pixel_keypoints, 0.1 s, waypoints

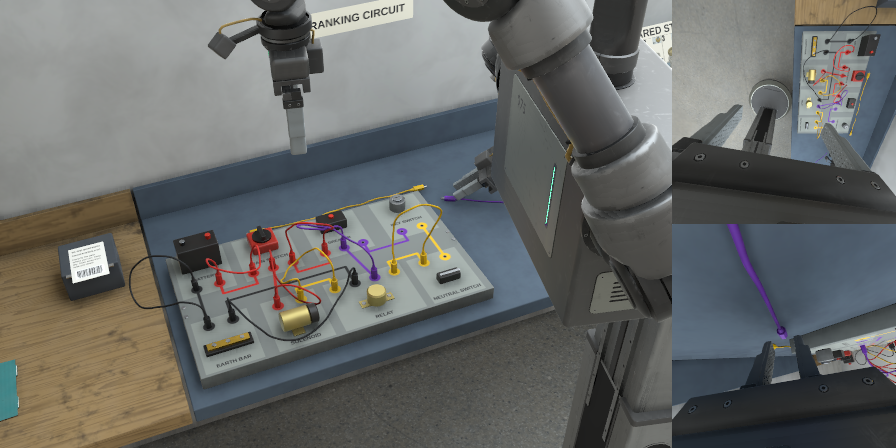R 297 -82 1828, -73 47 50, -12 63 -77, 28. L -57 -141 1048, 6 78 63, -12 -62 78, 110. Base. Camera 1135, -5 -78 -63

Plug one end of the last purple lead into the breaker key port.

R656420508615448507614466507 L450226500 B500500500
